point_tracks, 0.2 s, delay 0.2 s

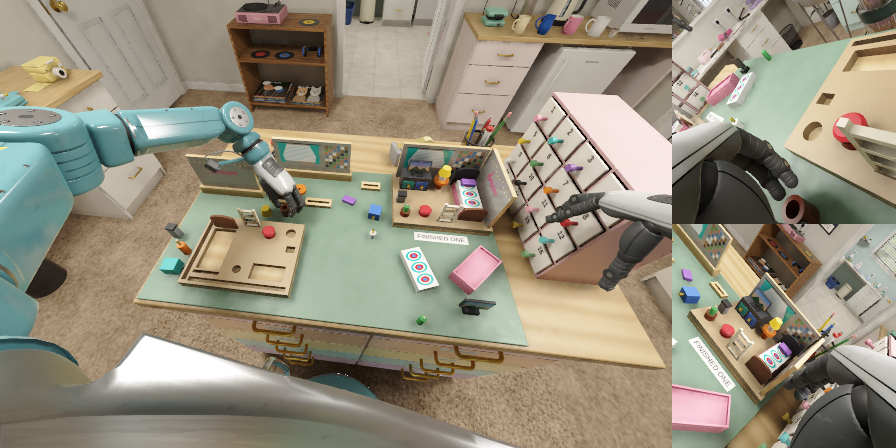R 377 35 379, 0 59 81, -10 -80 59, 96, tips 15 -12 123, 21 106 124, 4 106 125. L -132 -44 633, 0 59 81, -87 -39 29, 31, tips 15 -25 124, 24 -72 125, 6 -72 125. Base. Head 14 54. Camera 524, 0 -59 -81
0: (663.2, 192.0, 0.282)
1: (607.2, 281.3, 0.345)
2: (555.7, 216.3, 0.413)
3: (0.015, -0.012, 0.123)
4: (0.021, 0.106, 0.124)
5: (0.004, 0.106, 0.125)
10: (274.3, 170.5, 0.535)
11: (275.5, 202.3, 0.640)
12: (291.8, 209.7, 0.625)
13: (0.015, -0.025, 0.124)
14: (0.024, -0.072, 0.125)
15: (0.006, -0.072, 0.125)
base: (0.000, 0.000, 0.000)
head: (0.246, 0.941)

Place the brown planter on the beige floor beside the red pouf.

0: (663.1, 191.7, 0.282)
1: (607.2, 281.0, 0.345)
2: (555.6, 216.1, 0.413)
10: (274.4, 171.0, 0.537)
11: (275.3, 202.4, 0.642)
12: (292.4, 210.2, 0.626)
13: (0.015, -0.022, 0.124)
14: (0.024, -0.071, 0.125)
15: (0.006, -0.071, 0.125)
